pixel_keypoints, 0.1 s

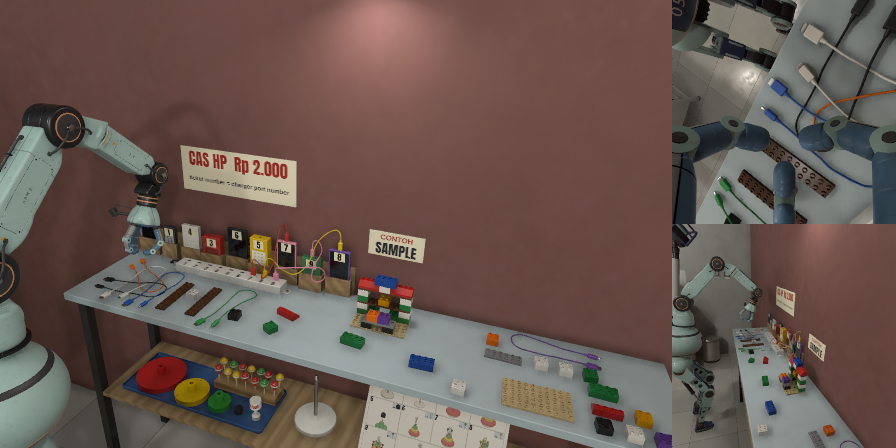R -606 92 1477, -18 98 2, 32 4 95, 27, tips 0 -21 133, 19 11 133, -18 11 133. Base. Camera 829, 4 -92 -39

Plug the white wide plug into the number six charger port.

R309486500298543503307543497t500500500i500500500m500500500 B504517500
